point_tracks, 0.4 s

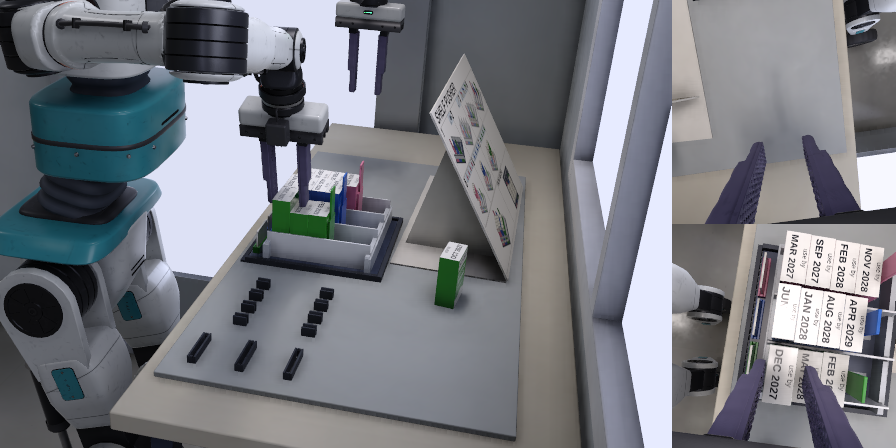R -77 -47 1322, 1 78 62, 97 13 -18, 40. L 60 -277 1648, -5 91 42, -97 -14 18, 40. Base. Camera 632, 5 -91 -42
0: (283.7, 130.9, 1.248)
1: (269.5, 191.9, 1.328)
2: (305.4, 196.5, 1.317)
10: (368.5, 25.7, 1.597)
11: (349.9, 84.0, 1.653)
12: (379.2, 87.2, 1.642)
base: (0.000, 0.000, 0.000)

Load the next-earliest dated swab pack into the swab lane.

0: (278.4, 114.0, 1.235)
1: (264.4, 176.5, 1.315)
2: (300.6, 181.1, 1.305)
10: (368.5, 25.7, 1.597)
11: (349.9, 83.9, 1.653)
12: (379.2, 87.2, 1.642)
